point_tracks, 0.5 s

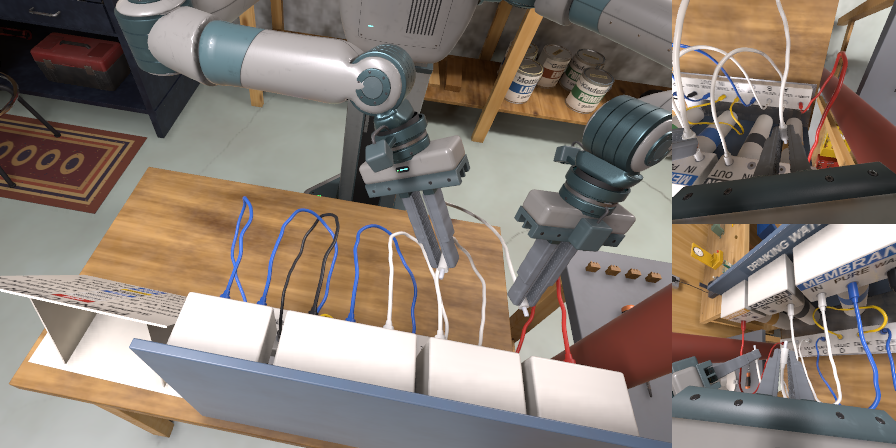R 153 47 560, 39 84 38, -77 8 63, 13. L 282 107 588, -19 81 56, 98 10 19, 13. Base. Camera 800, 6 -59 -80
0: (416.3, 181.8, 0.515)
1: (453.4, 255.4, 0.550)
2: (431.4, 255.9, 0.571)
10: (564.4, 230.4, 0.521)
11: (532.8, 294.7, 0.591)
12: (513.1, 293.3, 0.585)
base: (0.000, 0.000, 0.000)

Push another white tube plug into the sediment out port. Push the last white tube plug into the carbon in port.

0: (437.7, 265.2, 0.508)
1: (482.0, 328.6, 0.542)
2: (467.9, 330.2, 0.554)
10: (588.0, 277.9, 0.476)
11: (539.8, 340.5, 0.544)
12: (526.5, 336.9, 0.542)
